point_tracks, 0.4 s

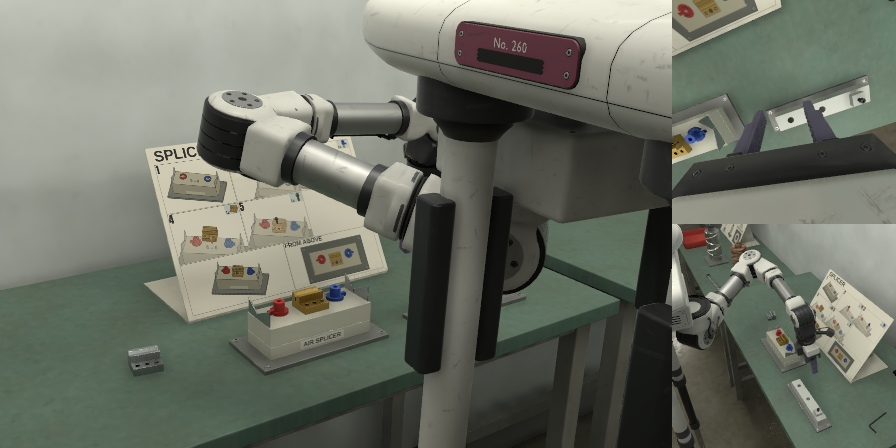R 145 29 1364, -3 88 48, 89 -20 42, 53. Base. Camera 595, 2 -94 -33
0: (425.8, 176.2, 1.306)
1: (401.8, 244.4, 1.349)
2: (437.7, 235.4, 1.379)
base: (0.000, 0.000, 0.000)

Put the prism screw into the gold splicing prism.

0: (484.0, 173.3, 1.338)
1: (461.2, 241.6, 1.376)
2: (496.5, 233.6, 1.403)
